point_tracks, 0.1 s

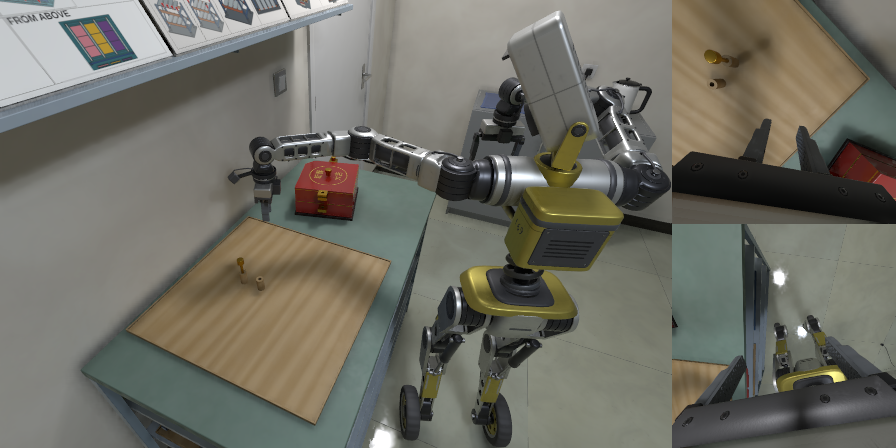R 479 -196 1085, -2 78 62, 100 5 -4, 110. L -211 -34 1078, -6 78 62, -4 -63 78, 36. Base. Camera 1664, 2 -78 -62
0: (502.8, 121.8, 1.011)
1: (469.2, 158.3, 1.087)
2: (512.1, 160.3, 1.083)
10: (263.4, 178.1, 1.003)
11: (266.9, 206.5, 1.099)
12: (264.8, 217.4, 1.056)
base: (0.000, 0.000, 0.000)

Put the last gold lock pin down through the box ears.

10: (250.6, 187.8, 0.963)
11: (254.9, 216.5, 1.059)
12: (254.6, 228.2, 1.016)
